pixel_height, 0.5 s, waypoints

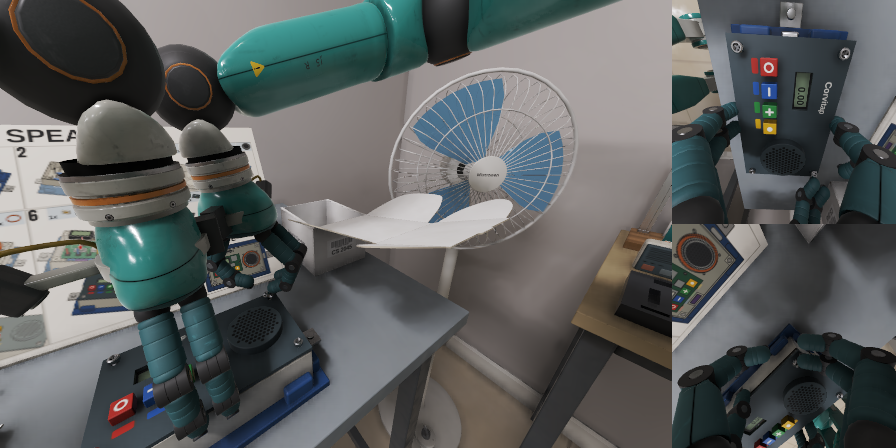R -100 196 256, 14 99 7, 98 -13 -13, 26, tips 0 -22 129, 12 21 130, -12 21 131. L -127 196 152, 4 100 3, -58 0 81, 97, tips 0 59 145, 12 -55 147, -12 -55 147. Base. Head -46 22. Camera 254, 0 37 93, 100 0 0

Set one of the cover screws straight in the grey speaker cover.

R264286057500500500501t500500499i500500500m500500500 L202355057498500500485t500455494i500537498m500532498 B500500500
